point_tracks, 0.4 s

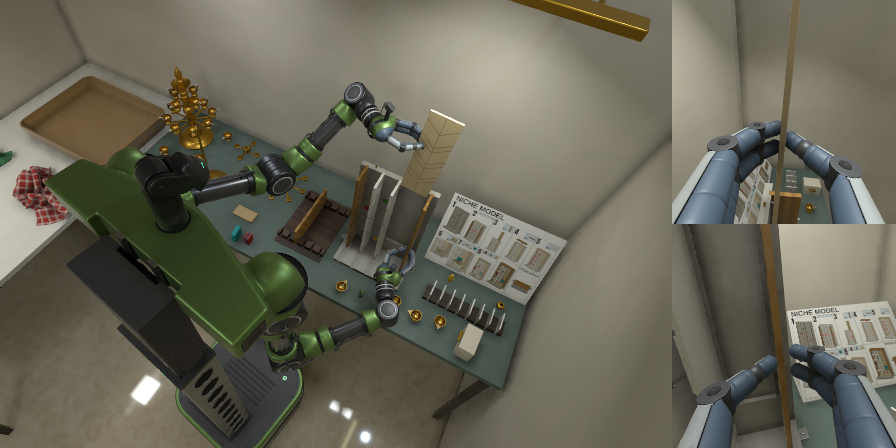R 244 100 1465, 61 -66 44, 79 53 -30, 13, tips 0 -16 145, 12 14 147, -12 14 146. L 237 -227 1188, 89 43 -16, -45 74 -50, 0, tips 0 7 144, 12 -10 146, -12 -10 146. Base. Camera 2276, 6 -56 -83
0: (386.1, 276.6, 1.412)
1: (401.2, 249.2, 1.470)
2: (409.1, 254.4, 1.460)
3: (0.000, -0.016, 0.145)
4: (0.012, 0.014, 0.147)
5: (-0.012, 0.014, 0.146)
10: (380.6, 125.9, 1.207)
11: (418.0, 144.9, 1.183)
12: (420.4, 140.3, 1.193)
13: (0.000, 0.007, 0.144)
14: (0.012, -0.010, 0.146)
15: (-0.012, -0.010, 0.146)
base: (0.000, 0.000, 0.000)

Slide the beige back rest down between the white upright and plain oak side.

0: (386.0, 276.6, 1.412)
1: (401.1, 249.1, 1.470)
2: (409.1, 254.4, 1.460)
4: (0.012, 0.015, 0.147)
5: (-0.012, 0.015, 0.147)
10: (381.3, 127.8, 1.224)
11: (418.3, 146.5, 1.200)
12: (420.7, 141.9, 1.210)
13: (0.000, -0.010, 0.136)
14: (0.012, 0.009, 0.136)
15: (-0.012, 0.010, 0.136)
